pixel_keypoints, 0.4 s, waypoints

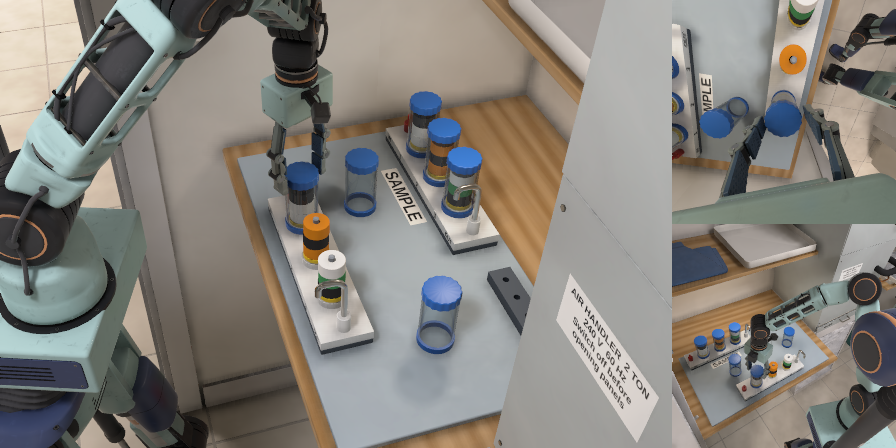R -59 -86 1310, 0 73 68, -74 46 -49, 68. Base. Camera 989, 1 -73 -68

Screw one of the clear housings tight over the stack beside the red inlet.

R461330500462396508465446492 B500500500
